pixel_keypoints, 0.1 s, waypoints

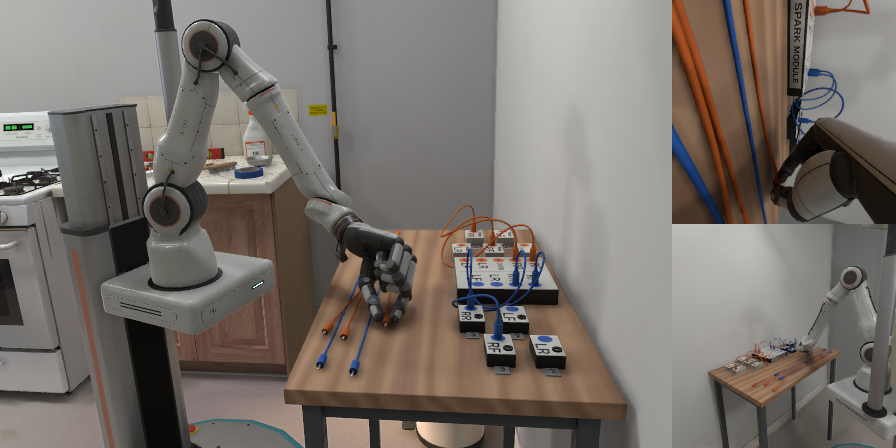R 96 167 1069, -8 77 -63, 98 -5 -19, 0, tips 20 53 176, 23 80 179, 9 63 91, -14 59 80, -31 59 73. Base. Camera 1347, -6 -96 -28

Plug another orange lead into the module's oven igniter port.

R552528490545609496556608494t502514495i502484495m500501498r500501499l501500500 B500500500
